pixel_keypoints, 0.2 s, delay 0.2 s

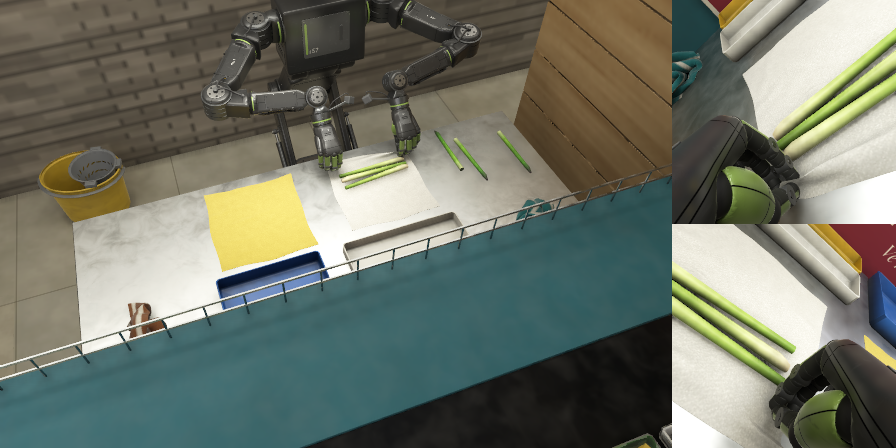R -5 -188 1819, 3 65 76, 34 71 -62, 0, tips 15 48 121, 21 55 125, 4 51 124, -13 50 122, -28 52 110. L 209 -241 1867, 2 64 77, -34 -72 61, 0, tips 17 -45 122, 22 -58 125, 4 -52 123, -12 -52 122, -27 -53 109. Base. Camera 2164, -2 -64 -77

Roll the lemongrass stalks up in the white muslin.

R495366501495404504499415497t500482503i501508501m500511501r500513500l500511500 L565346500560385502565394499t501480490i498516494m501504498r500501500l500501500 B500500500
